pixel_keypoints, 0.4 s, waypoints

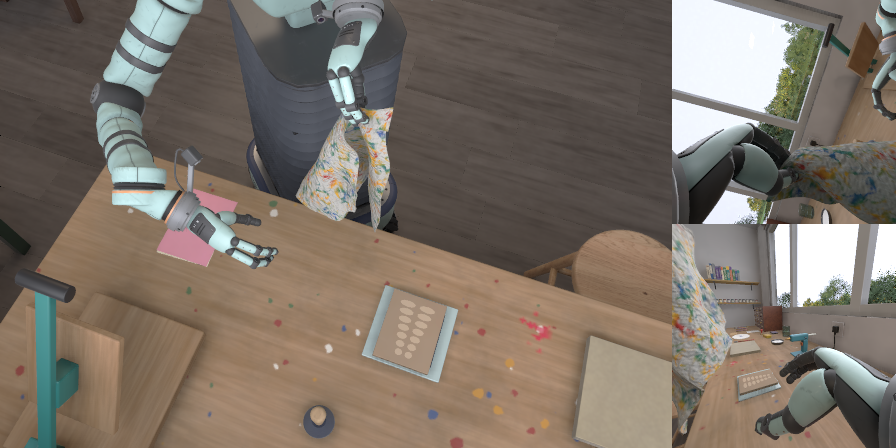R -118 22 885, 74 10 67, 42 71 -56, 56, tips 12 5 105, 18 73 106, 3 73 105. L 31 -143 722, 29 85 45, 38 -53 76, 0, tips 14 -33 103, 18 -46 105, 4 -46 105. Camera 968, 1 -46 -89

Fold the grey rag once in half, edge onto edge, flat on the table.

R359509500418496499433543502t500501499i500500500m500500500 L496199500524333498521340502t501489496i499509496m500504498
